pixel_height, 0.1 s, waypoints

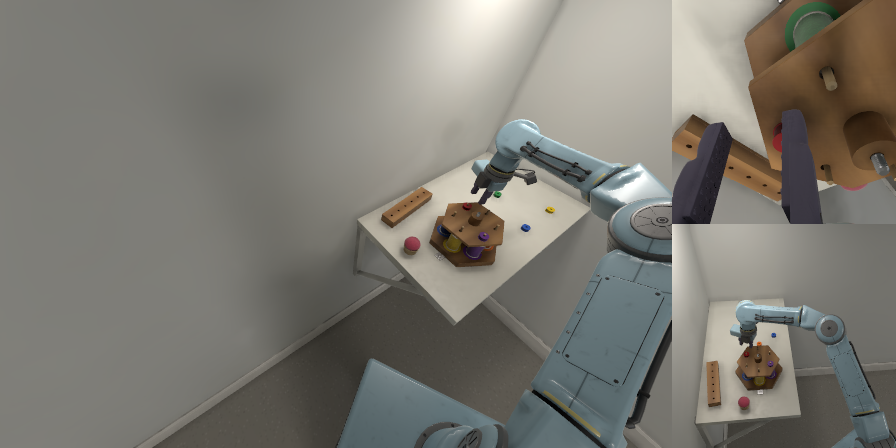R 429 529 549, -2 100 0, 15 1 -99, 35. Base. Camera 656, 0 76 65, 100 0 0

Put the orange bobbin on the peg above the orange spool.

R502206083500500500500 B500500500
